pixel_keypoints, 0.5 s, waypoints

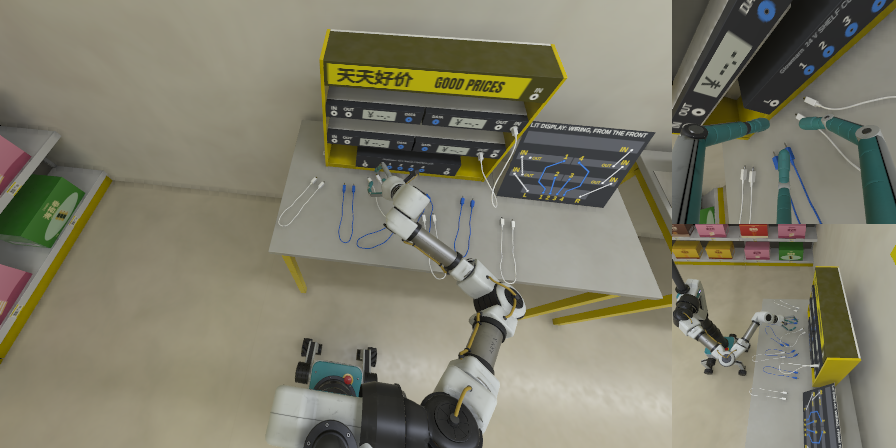R 158 -174 1034, -19 -38 91, 17 90 41, 42, tips 0 -27 199, 24 14 199, -24 14 199. Base. Camera 960, 0 -46 -89

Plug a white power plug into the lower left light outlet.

R547441607533420595536442594t500501500i499499500m501500500
